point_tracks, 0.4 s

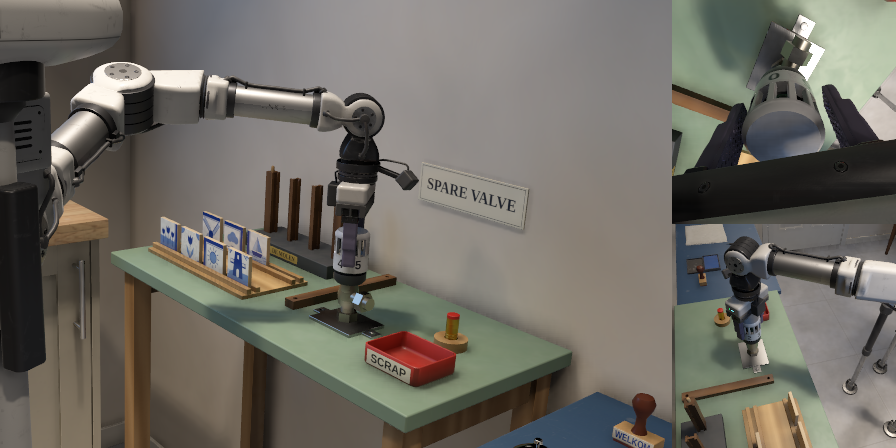R 27 47 1365, -6 97 25, -17 24 -96, 68. Camera 521, 6 -96 -26
0: (356.4, 179.5, 1.335)
1: (355.6, 244.6, 1.407)
2: (347.1, 259.3, 1.323)

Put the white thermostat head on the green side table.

0: (355.7, 179.4, 1.335)
1: (364.9, 245.9, 1.401)
2: (336.2, 257.5, 1.329)
